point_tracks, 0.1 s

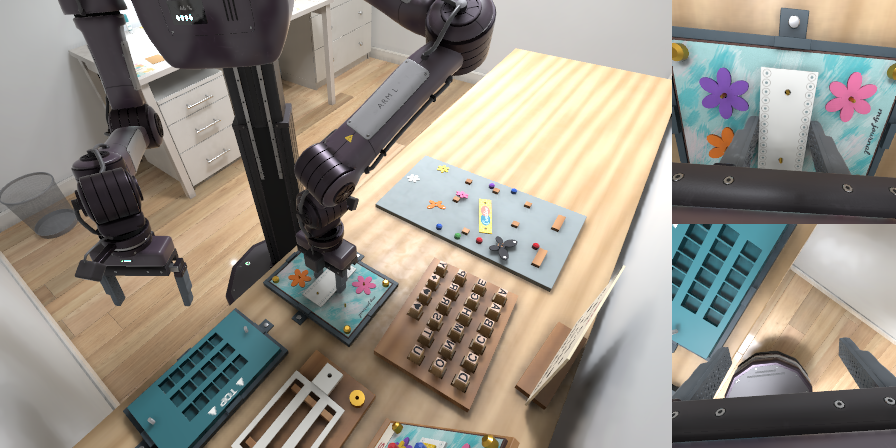R -319 128 645, 0 81 59, -100 -1 0, 110. L -13 112 756, 5 70 71, 78 42 -47, 49. Base. Camera 646, -5 -69 -72
0: (129.8, 243.0, 0.575)
1: (189.3, 296.6, 0.645)
2: (114.7, 296.2, 0.645)
10: (324.4, 238.9, 0.670)
11: (342.0, 286.5, 0.740)
12: (315.9, 270.0, 0.772)
base: (0.000, 0.000, 0.000)

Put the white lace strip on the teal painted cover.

10: (324.4, 238.8, 0.670)
11: (345.0, 288.4, 0.736)
12: (313.3, 268.2, 0.776)
